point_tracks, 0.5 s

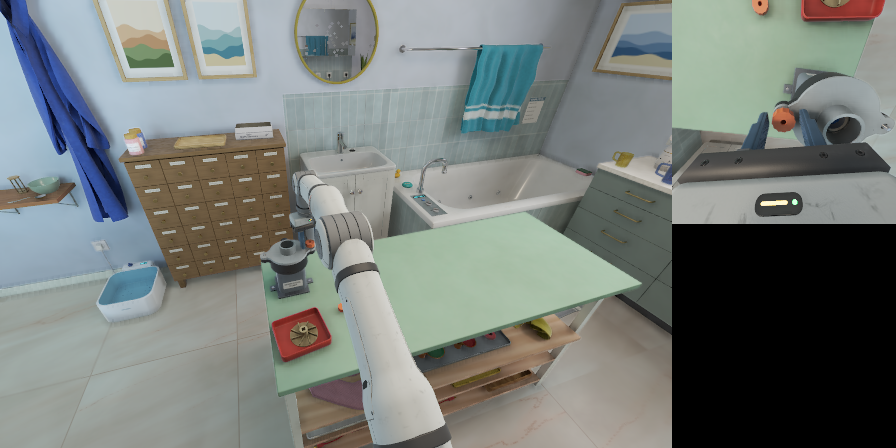R -89 64 983, 1 83 55, -88 27 -40, 42. Camera 1598, 0 -83 -55
0: (306.8, 211.6, 0.917)
1: (317.2, 239.0, 0.995)
2: (300.5, 244.4, 0.971)

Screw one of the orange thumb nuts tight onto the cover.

0: (306.7, 211.6, 0.916)
1: (310.8, 236.4, 1.008)
2: (306.8, 247.4, 0.957)
